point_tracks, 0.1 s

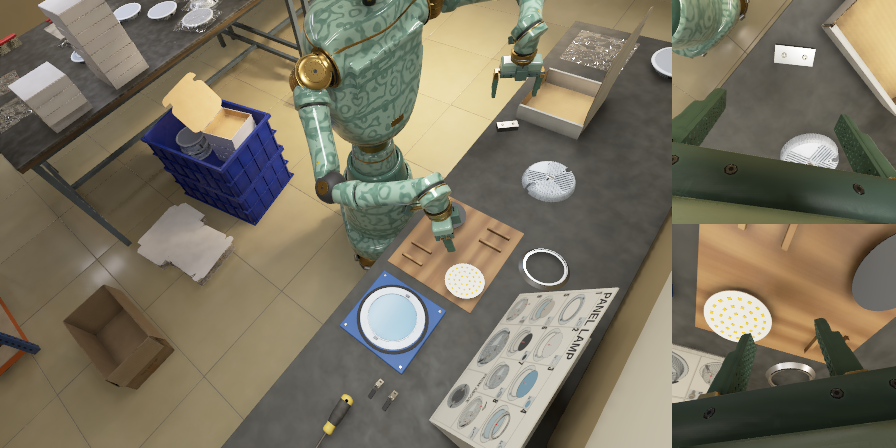R 315 38 1086, 42 56 71, 8 -80 59, 60. L 568 -420 1251, 17 54 82, 97 4 -23, 110. Base. Camera 1087, -17 -54 -83
0: (438.7, 211.2, 1.000)
1: (450.0, 248.7, 1.062)
2: (447.3, 224.9, 1.109)
10: (521.1, 58.1, 1.152)
11: (535.1, 90.6, 1.236)
12: (491.2, 92.3, 1.265)
base: (0.000, 0.000, 0.000)

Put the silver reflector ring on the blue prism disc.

0: (451.0, 208.6, 0.996)
1: (457.2, 245.1, 1.068)
2: (454.5, 220.8, 1.111)
10: (520.9, 58.0, 1.152)
11: (534.9, 90.5, 1.236)
12: (491.1, 92.2, 1.265)
